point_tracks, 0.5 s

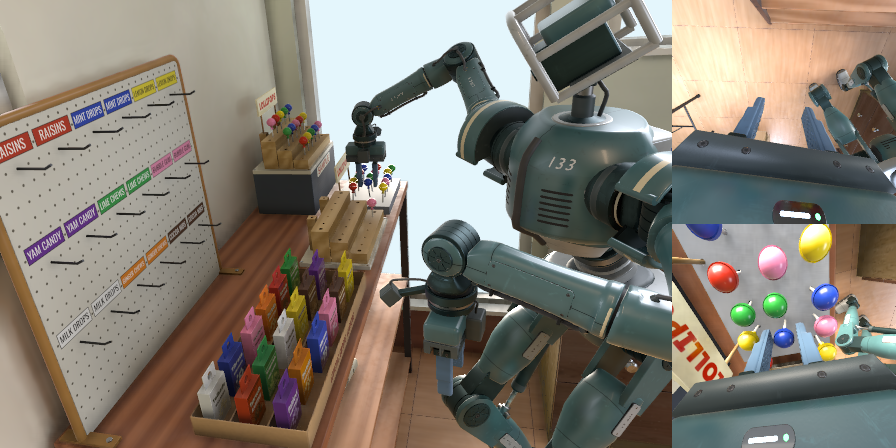R 96 -125 1633, 9 89 44, 97 2 -25, 33. L 169 218 803, 9 89 44, 42 -43 80, 53. Base. Camera 686, -9 -89 -44
0: (364.3, 142.9, 1.580)
1: (358.3, 181.3, 1.639)
2: (375.9, 181.4, 1.626)
10: (450.1, 303.3, 0.751)
11: (456.0, 355.5, 0.832)
12: (443.3, 387.7, 0.774)
base: (0.000, 0.000, 0.000)

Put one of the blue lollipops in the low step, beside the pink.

0: (364.3, 143.1, 1.580)
1: (360.4, 181.5, 1.638)
2: (373.7, 181.5, 1.628)
10: (450.2, 303.4, 0.751)
11: (456.0, 355.6, 0.832)
12: (443.4, 387.7, 0.774)
